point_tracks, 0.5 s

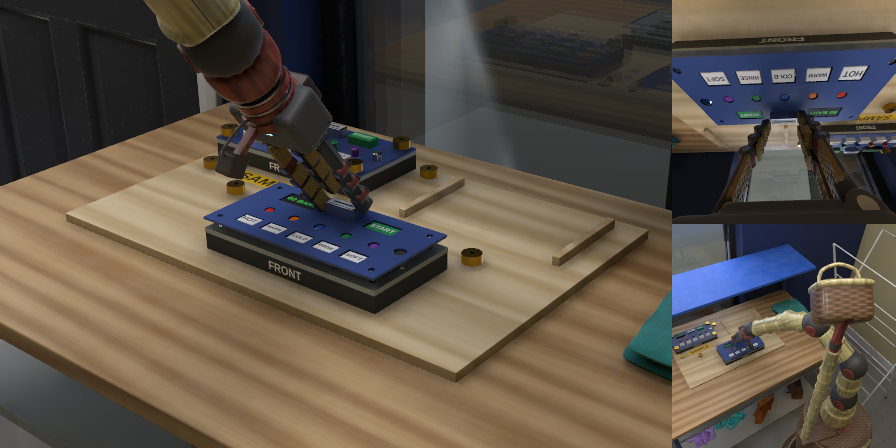R 5 -36 1265, 42 53 73, -75 -25 61, 43. Base. Camera 589, -3 -91 -42
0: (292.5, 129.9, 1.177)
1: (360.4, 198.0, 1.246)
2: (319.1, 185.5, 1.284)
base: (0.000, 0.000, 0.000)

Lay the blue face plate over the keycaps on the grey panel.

0: (293.1, 136.4, 1.180)
1: (357.6, 203.1, 1.252)
2: (322.4, 192.3, 1.285)
